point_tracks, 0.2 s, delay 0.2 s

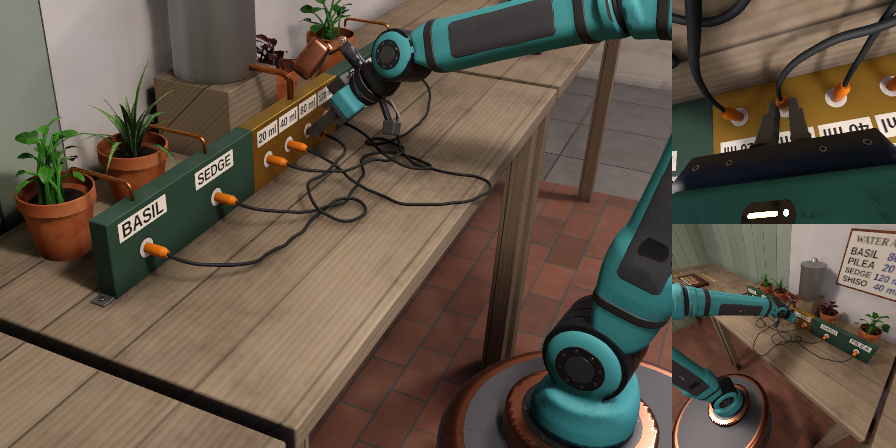R -32 -174 1463, -64 45 62, -45 44 -78, 14. Camera 627, 1 -87 -49
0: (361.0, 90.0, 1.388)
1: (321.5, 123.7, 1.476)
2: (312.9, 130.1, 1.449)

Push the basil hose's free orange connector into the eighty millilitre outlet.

0: (360.8, 90.0, 1.389)
1: (323.4, 122.1, 1.483)
2: (310.5, 131.7, 1.443)
